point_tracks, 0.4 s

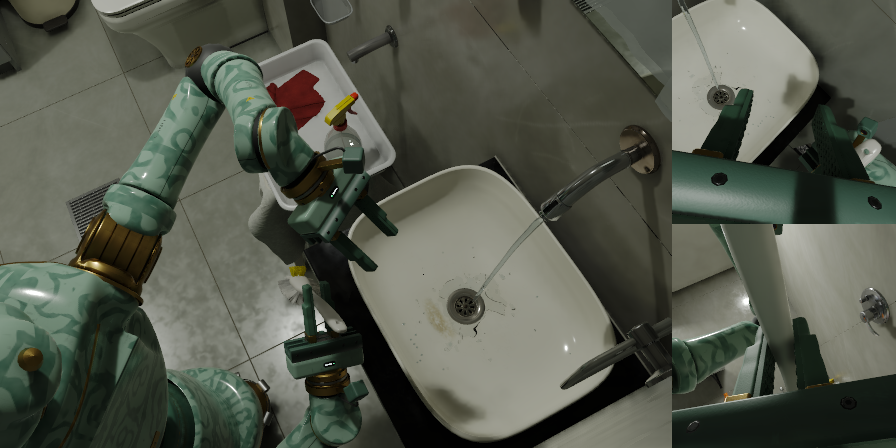R -29 101 974, -11 -98 -18, 94 -16 29, 16. L 56 29 881, 67 63 39, -49 77 -40, 50. Camera 1206, -8 -41 -91
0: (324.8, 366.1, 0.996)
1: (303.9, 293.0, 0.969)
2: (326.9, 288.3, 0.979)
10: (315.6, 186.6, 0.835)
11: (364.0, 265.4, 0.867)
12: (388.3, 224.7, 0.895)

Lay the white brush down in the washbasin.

0: (324.9, 366.1, 0.996)
1: (309.2, 291.9, 0.971)
2: (321.9, 289.4, 0.977)
10: (297.3, 175.0, 0.872)
11: (320.9, 262.8, 0.896)
12: (356.8, 234.0, 0.924)
